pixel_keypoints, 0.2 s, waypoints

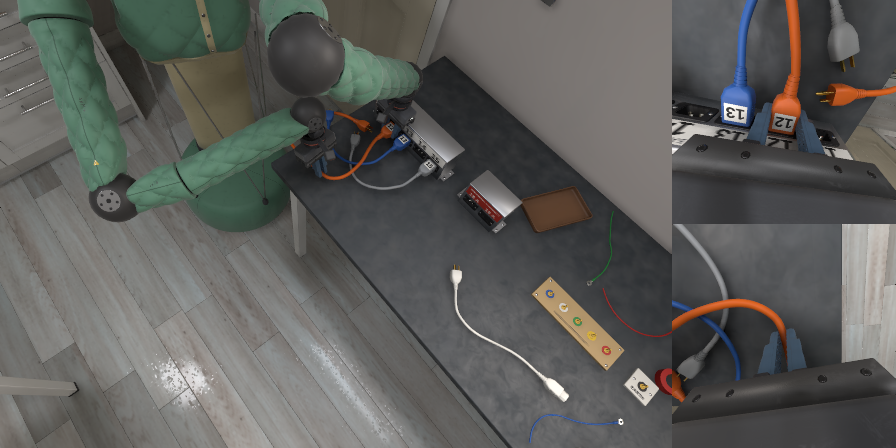R -43 -154 1174, 12 56 82, -71 62 -32, 9. L 165 -289 1240, -7 41 91, -63 -73 27, 33. Base. Camera 1053, 6 -40 -91

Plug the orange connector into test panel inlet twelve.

R477380514492416517476434509 L561319498546347500559369497 B500500501
